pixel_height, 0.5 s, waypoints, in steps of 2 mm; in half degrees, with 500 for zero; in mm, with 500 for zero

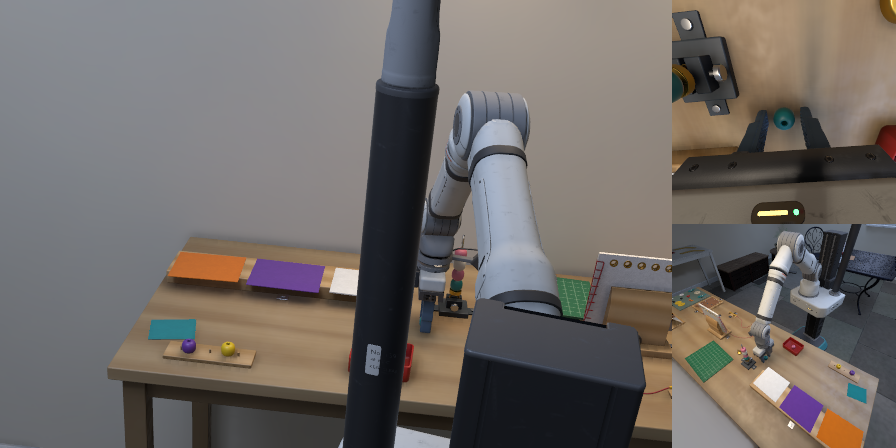R 233 772 1337, 0 100 0, -9 0 -100, 39. Camera 1588, 3 40 92, 100 -7 0

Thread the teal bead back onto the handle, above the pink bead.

R425320407500499500461
